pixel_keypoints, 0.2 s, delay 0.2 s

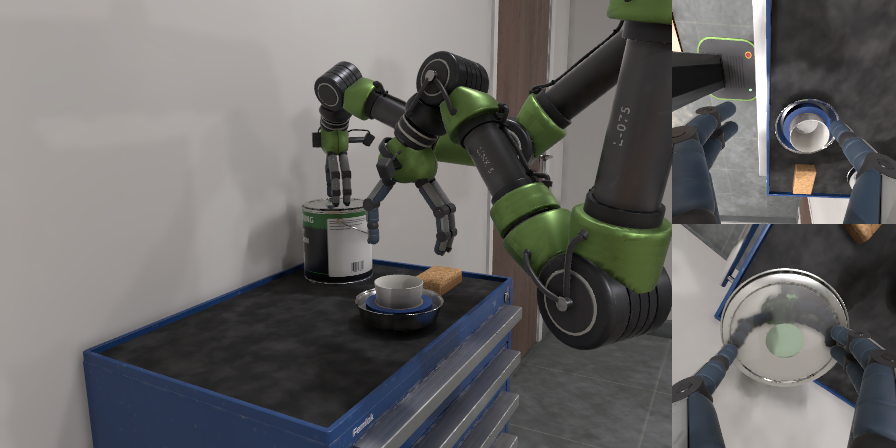R 0 -63 1296, 3 98 20, 19 19 -96, 100, tips 0 -60 146, 12 57 147, -12 58 147. L 107 22 908, 3 98 20, -82 -9 57, 100, tips 0 59 145, 12 -58 146, -12 -58 147. Camera 382, -3 -98 -20

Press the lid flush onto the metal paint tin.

R518319478513402480525410478t500501499i500501500m500500500 L571400498536513500609526497t500500500i500500501m500500500
